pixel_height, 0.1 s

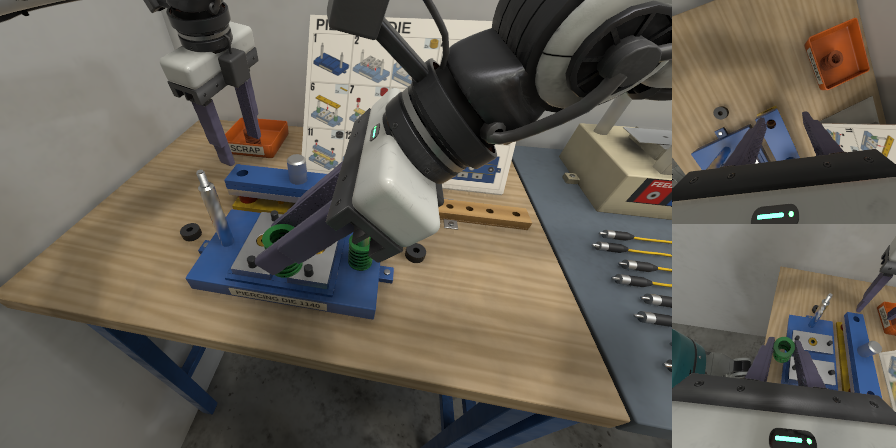R -57 218 193, -66 74 12, 17 0 98, 35. L -168 254 458, -3 98 19, 43 -16 89, 68. Base. Head -3 45. Camera 366, 0 70 71, 100 0 0

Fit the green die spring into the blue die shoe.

R232202172500500501489 L241158096482476495500 B500500500
